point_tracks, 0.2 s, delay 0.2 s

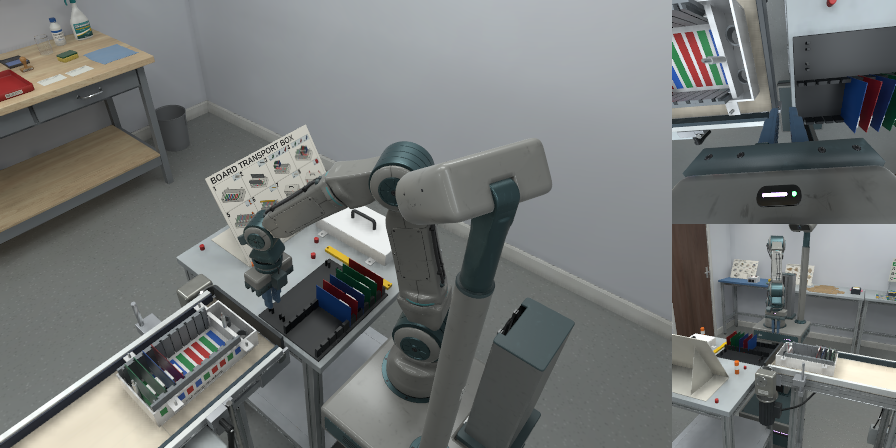R -154 184 1205, 0 77 64, 66 -48 58, 15. Base. Camera 1090, -1 -76 -65
0: (267.2, 263.8, 1.127)
1: (266.2, 303.2, 1.195)
2: (276.7, 295.0, 1.215)
base: (0.000, 0.000, 0.000)

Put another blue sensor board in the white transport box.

0: (310.3, 250.3, 1.181)
1: (307.0, 288.5, 1.249)
2: (316.4, 280.9, 1.269)
base: (0.000, 0.000, 0.001)
